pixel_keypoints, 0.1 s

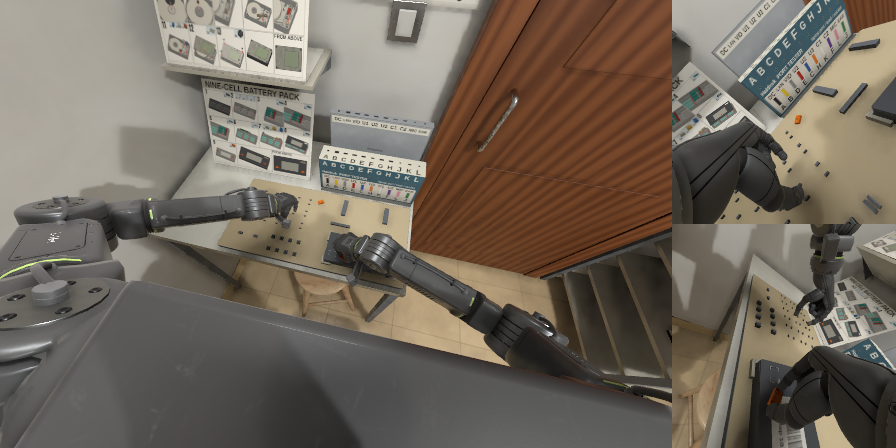R 21 96 674, 1 49 87, -70 -62 36, 10, tips 13 22 105, 13 52 106, 5 37 54, -8 33 49, -17 33 44. L -147 -29 733, 0 50 87, -41 79 -45, 23, tips 13 -15 104, 13 -64 105, 5 -37 62, -8 -34 56, -18 -33 50. Base. Head 12 60. Camera 695, 0 -50 -87

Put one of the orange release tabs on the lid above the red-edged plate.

R545528483541555490534551480t501510498i502490497m500501498r499501499l500501499 L447451500450495497459476503t500500500i500500500m500500500r500500500l500500500
